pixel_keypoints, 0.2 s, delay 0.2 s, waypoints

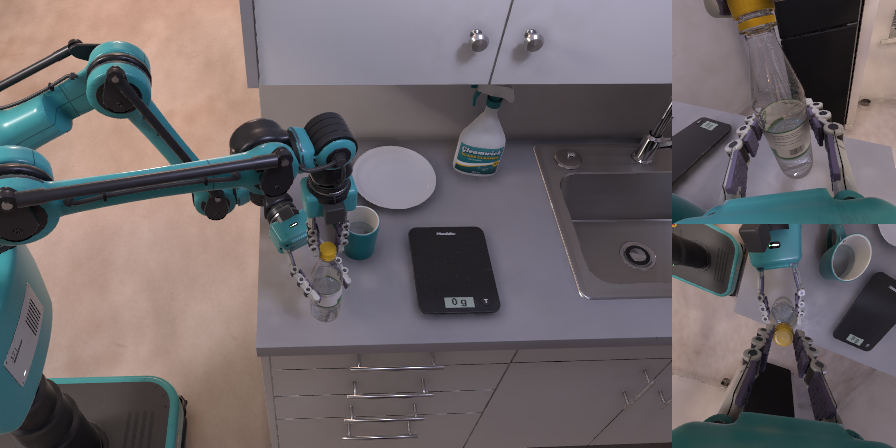R -15 34 1153, -2 61 79, 97 -18 17, 30. L -14 119 1248, 53 77 -35, -84 41 -35, 57. Camera 1162, 3 -61 -79

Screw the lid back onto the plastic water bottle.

R493466503485528506496531499 L460520500477604501506580499
